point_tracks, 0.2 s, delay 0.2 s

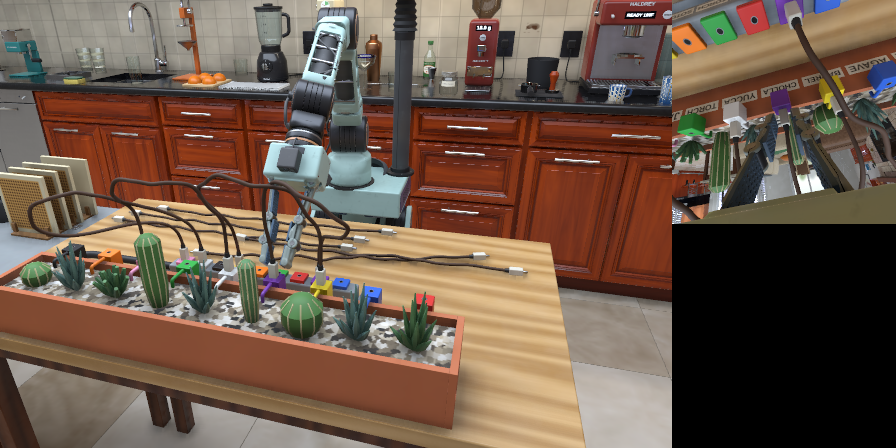R -94 47 797, -19 94 -27, 95 11 -27, 23. Base. Camera 508, -2 -91 -42
0: (292.7, 183.6, 0.830)
1: (264.6, 250.5, 0.803)
2: (289.2, 253.9, 0.791)
base: (0.000, 0.000, 0.000)

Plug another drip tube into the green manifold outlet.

0: (304.8, 135.0, 0.859)
1: (278.1, 198.0, 0.831)
2: (302.0, 200.5, 0.820)
